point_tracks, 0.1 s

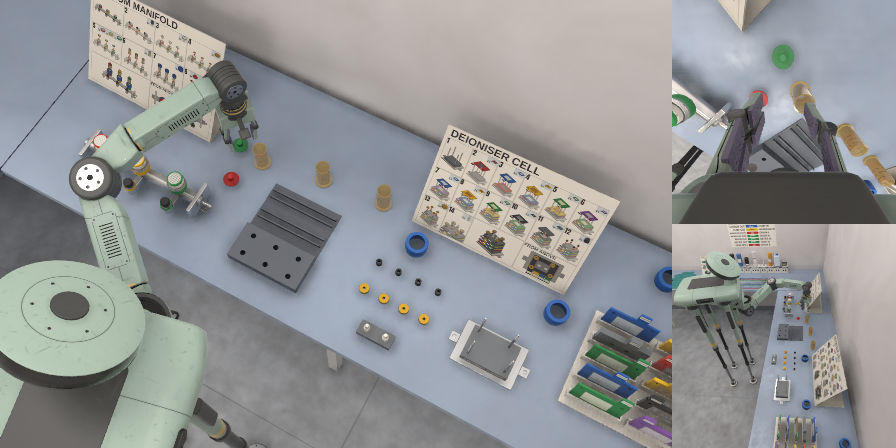R -239 -220 1880, 2 40 92, 93 -35 14, 52. Base. Camera 1771, -2 -40 -92
0: (234.0, 110.4, 1.770)
1: (227.1, 140.8, 1.875)
2: (254.1, 131.3, 1.885)
base: (0.000, 0.000, 0.000)

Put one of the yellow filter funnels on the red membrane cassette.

0: (247.3, 114.5, 1.785)
1: (240.0, 144.3, 1.890)
2: (266.7, 134.8, 1.900)
